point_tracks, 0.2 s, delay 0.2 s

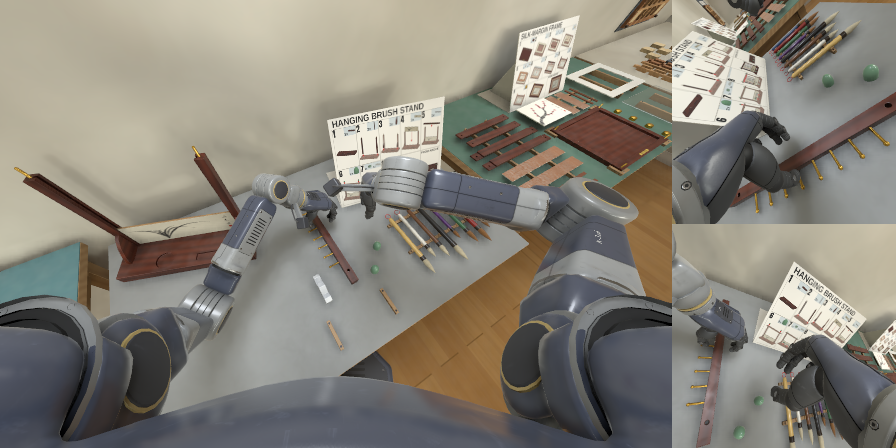R 80 -42 566, 0 54 84, 0 -84 54, 28, tips 15 25 125, 24 68 126, 6 68 126, -10 40 66, -22 39 60. L -47 -9 726, 0 54 84, -87 42 -27, 48, tips 15 -14 124, 24 -76 126, 6 -78 126, -10 -40 66, -22 -39 60. Base. Head 0 57. Camera 675, 0 -54 -84
0: (373.7, 171.5, 0.465)
1: (367.4, 214.2, 0.553)
2: (365.9, 199.1, 0.579)
3: (0.015, 0.025, 0.125)
4: (0.024, 0.068, 0.126)
5: (0.006, 0.068, 0.126)
6: (-0.010, 0.040, 0.066)
7: (-0.022, 0.039, 0.060)
10: (318.4, 196.5, 0.625)
11: (311.2, 224.6, 0.716)
12: (329.8, 215.9, 0.735)
13: (0.015, -0.014, 0.124)
14: (0.024, -0.076, 0.126)
15: (0.006, -0.078, 0.126)
16: (-0.010, -0.040, 0.066)
17: (-0.022, -0.039, 0.060)
base: (0.000, 0.000, 0.000)
head: (-0.001, 1.001)

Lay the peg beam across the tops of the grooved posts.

7: (-0.021, 0.039, 0.060)
10: (318.6, 199.1, 0.634)
11: (312.2, 226.1, 0.726)
12: (329.2, 218.1, 0.743)
13: (0.015, -0.018, 0.124)
14: (0.023, -0.074, 0.125)
15: (0.007, -0.075, 0.125)
17: (-0.021, -0.039, 0.059)
base: (0.000, 0.000, -0.001)
head: (0.000, 0.998)
